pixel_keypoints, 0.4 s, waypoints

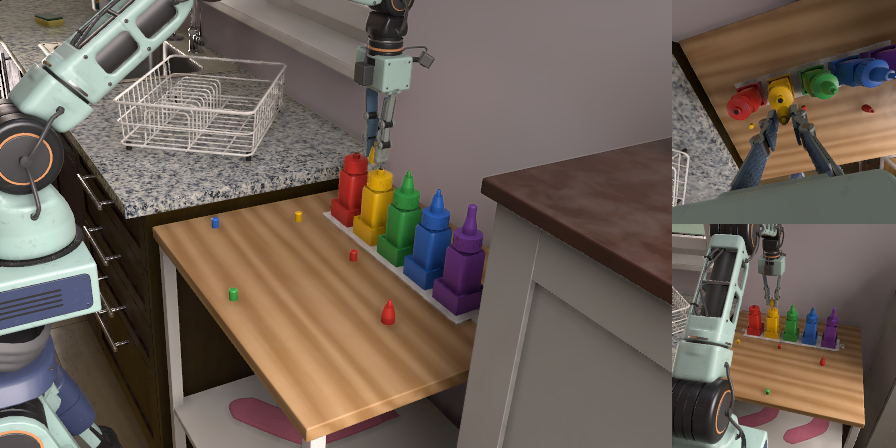R 75 -141 1381, -6 89 45, 51 41 -75, 23. Base. Camera 700, 5 -89 -46

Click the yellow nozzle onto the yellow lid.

R549298510542387504548393516 B499500500
